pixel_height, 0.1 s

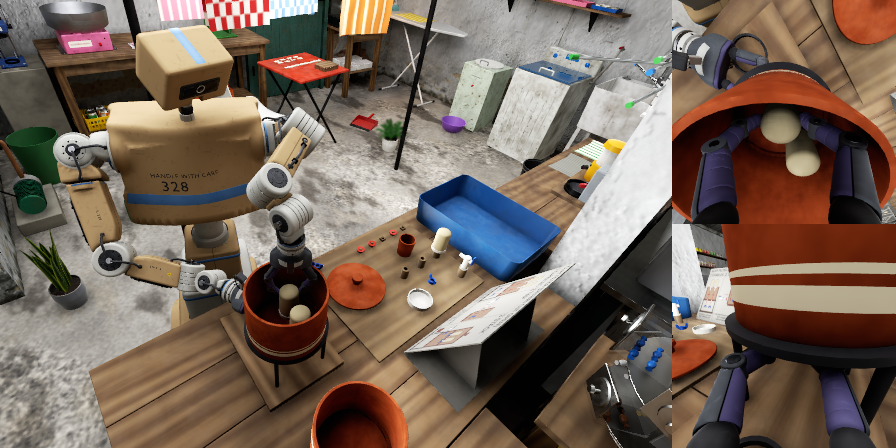R -71 797 553, 90 -4 -44, -44 2 -90, 0, tips 0 -5 144, 0 9 146. L -50 689 548, 0 100 0, 100 0 6, 39, tips 0 24 145, 0 -32 146. Base. Camera 907, 6 65 76, 100 -9 0

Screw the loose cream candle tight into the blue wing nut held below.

R282313109500499500500t500524483i500464476 L290289218500509500484t500475489i500543481 B500500500
